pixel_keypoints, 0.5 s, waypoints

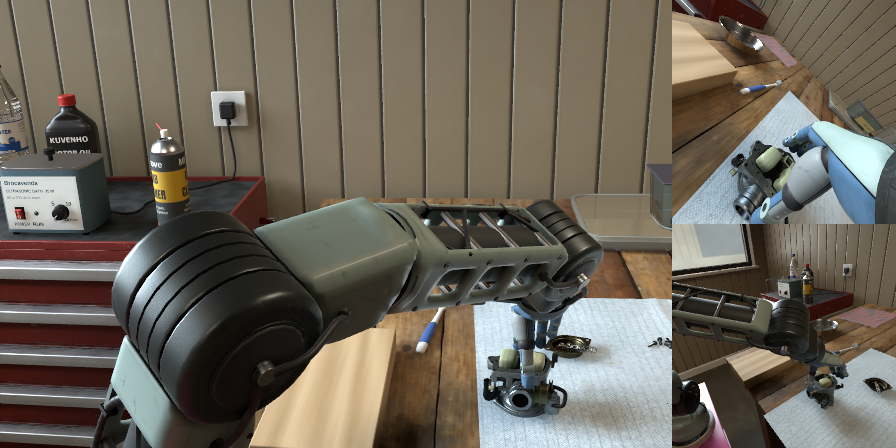R 235 169 989, 5 94 33, 14 -33 93, 80, tips 12 -7 104, 18 86 105, 3 86 105, -11 86 102, -24 84 88. Camera 561, -5 -94 -33

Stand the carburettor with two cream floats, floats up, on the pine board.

R690568501690724513685680490t500514500i500489500m500487500r500487500l500489504
